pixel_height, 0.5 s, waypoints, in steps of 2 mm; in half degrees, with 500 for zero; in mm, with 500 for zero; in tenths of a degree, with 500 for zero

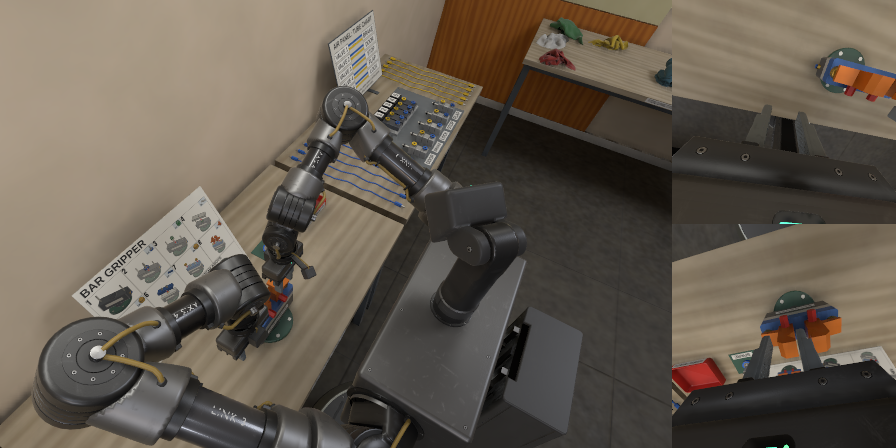R -57 868 526, 0 100 0, -47 0 -88, 34. L -120 844 342, 0 100 0, 48 0 88, 34. Base. Camera 1886, 7 76 64, 100 -9 0

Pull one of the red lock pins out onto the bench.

R283297467501500500500 L246345521500500500500 B500500500
